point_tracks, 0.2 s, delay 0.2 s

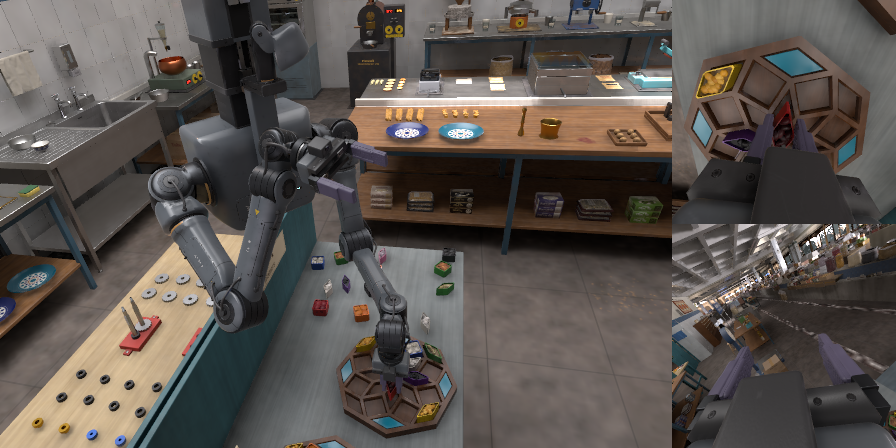R 53 -86 790, 80 34 -50, -58 68 -46, 94. L 156 452 1231, 8 83 55, -97 -6 24, 30. Base. Camera 1143, -8 -83 -55
0: (312.8, 157.2, 0.850)
1: (381.3, 155.9, 0.816)
2: (346.6, 195.8, 0.764)
10: (390.1, 356.0, 1.165)
11: (381.8, 383.3, 1.237)
12: (399.8, 386.0, 1.225)
base: (0.000, 0.000, 0.000)

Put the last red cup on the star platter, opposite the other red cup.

0: (312.8, 157.1, 0.850)
1: (381.2, 155.8, 0.816)
2: (346.5, 195.6, 0.764)
10: (390.3, 363.7, 1.181)
11: (382.9, 390.4, 1.252)
12: (398.9, 392.8, 1.242)
